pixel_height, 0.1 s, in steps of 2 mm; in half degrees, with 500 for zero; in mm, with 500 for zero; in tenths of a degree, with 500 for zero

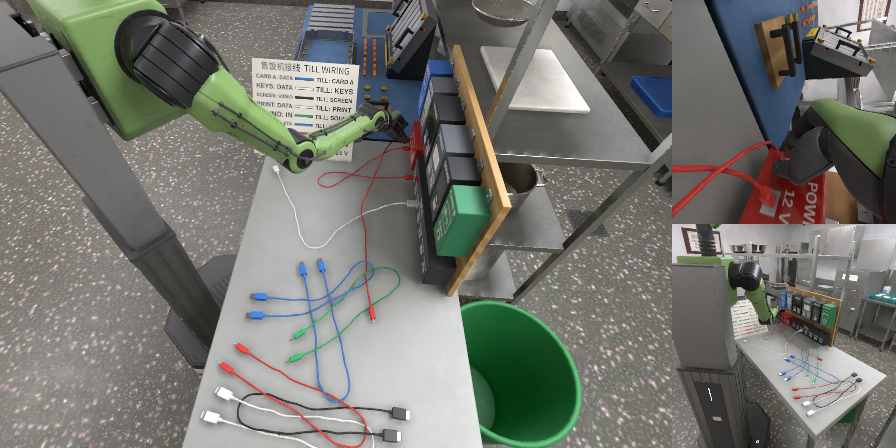R 254 751 949, 72 69 -7, 10 0 100, 1, tips 17 37 124, 16 61 127, 6 45 63, -10 43 56. Base. Camera 1628, 2 79 61, 100 -2 0

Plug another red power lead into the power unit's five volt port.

R403138438500500501503t500497500i499502499m500500500r500500500 B500500500
